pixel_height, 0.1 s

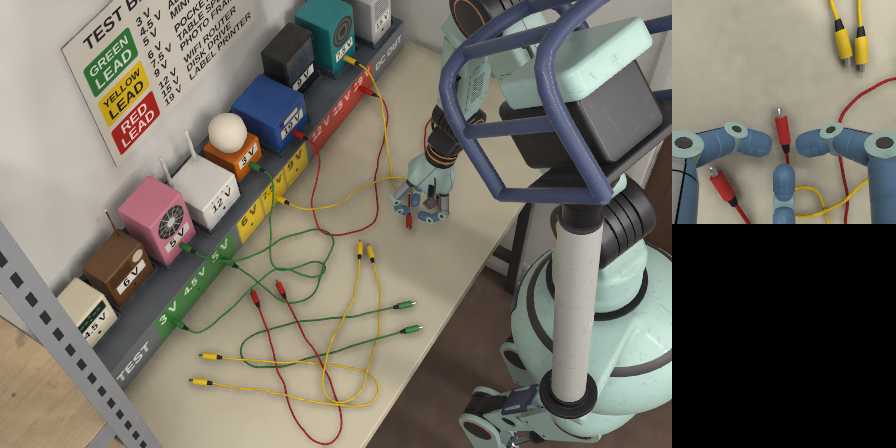R 47 1510 974, -33 93 -18, -75 -14 64, 22, tips 0 -19 133, 16 10 133, -17 10 133. Base. Camera 1541, -6 84 53, 100 7 0

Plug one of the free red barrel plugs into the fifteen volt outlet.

R412209032497483504499t500500500i500500500m500500500 B500500500
